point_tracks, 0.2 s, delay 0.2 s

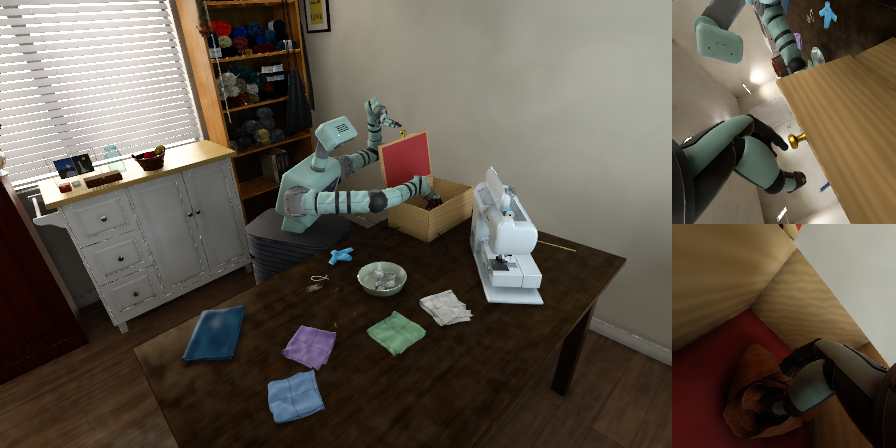R 461 -61 1741, 14 86 50, 81 -39 43, 35, tips 13 15 104, 18 62 106, 3 63 105. L 290 -459 1732, 85 47 -25, 43 -35 83, 22, tips 13 -15 104, 13 -63 105, 5 -37 62. Base. Camera 845, -8 -88 -47
0: (432.6, 186.9, 1.681)
1: (428.8, 212.2, 1.729)
2: (436.9, 207.9, 1.752)
3: (0.013, 0.015, 0.104)
4: (0.018, 0.062, 0.106)
5: (0.003, 0.063, 0.105)
10: (374.5, 114.9, 1.762)
11: (398.3, 124.4, 1.750)
12: (395.6, 125.6, 1.715)
13: (0.013, -0.015, 0.104)
14: (0.013, -0.063, 0.105)
15: (0.005, -0.037, 0.062)
base: (0.000, 0.000, 0.000)

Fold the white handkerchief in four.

0: (431.3, 183.3, 1.664)
1: (427.2, 208.9, 1.711)
2: (435.4, 204.8, 1.735)
3: (0.012, 0.015, 0.104)
5: (0.003, 0.062, 0.105)
